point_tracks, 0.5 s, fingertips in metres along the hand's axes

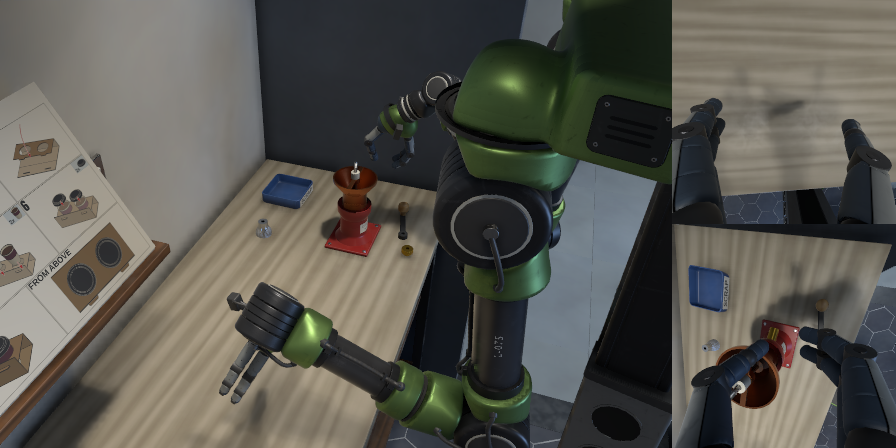R 118 -157 1506, -19 62 76, 98 19 8, 33, tips 0 -26 145, 12 25 146, -12 25 147. L -134 230 1070, -34 63 70, 46 -54 71, 126, tips 0 75 145, 12 -74 147, -12 -74 147. Base. Camera 976, 1 -80 -60
0: (397.9, 119.1, 1.415)
1: (373.7, 154.5, 1.504)
2: (395.6, 159.1, 1.508)
3 thumb: (0.000, -0.026, 0.145)
4 index: (0.012, 0.025, 0.146)
5 middle: (-0.012, 0.025, 0.147)
10: (275.0, 322.0, 0.986)
11: (277.9, 330.7, 1.122)
12: (230.6, 390.5, 1.018)
13 thumb: (0.000, 0.075, 0.145)
14 index: (0.012, -0.074, 0.147)
15 middle: (-0.012, -0.074, 0.147)
base: (0.000, 0.000, 0.000)

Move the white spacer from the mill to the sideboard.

0: (356.7, 104.6, 1.373)
1: (345.8, 152.0, 1.448)
2: (369.0, 152.7, 1.442)
4 index: (0.012, 0.026, 0.146)
10: (274.8, 321.9, 0.987)
11: (277.7, 330.6, 1.122)
12: (230.5, 390.3, 1.018)
